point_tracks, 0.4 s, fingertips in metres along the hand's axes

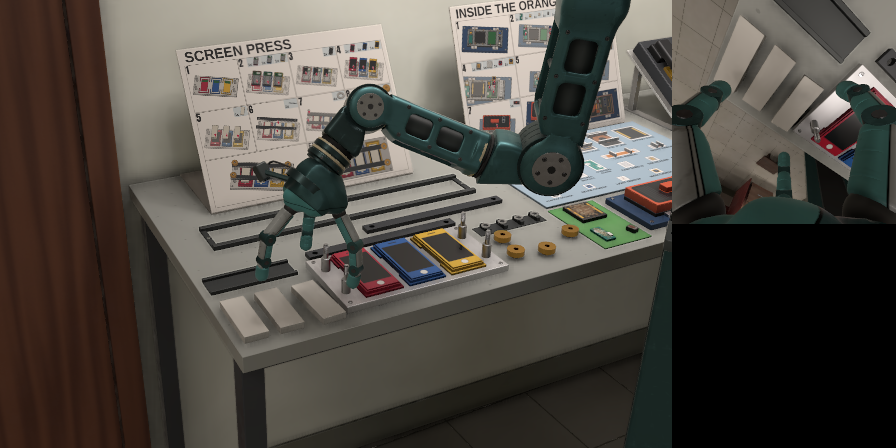R -42 58 1313, -12 91 40, 83 -13 54, 132, tips 0 -75 153, 64 37 153, -64 37 153. Base. Camera 1596, 1 -89 -46
0: (315.4, 186.7, 1.265)
1: (261.2, 270.4, 1.272)
2: (349.0, 254.6, 1.354)
3 thumb: (0.000, -0.075, 0.153)
4 index: (0.064, 0.037, 0.153)
5 middle: (-0.064, 0.037, 0.153)
base: (0.000, 0.000, 0.000)

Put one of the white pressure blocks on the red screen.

0: (308.6, 210.6, 1.271)
1: (250.8, 291.1, 1.279)
2: (341.7, 279.4, 1.356)
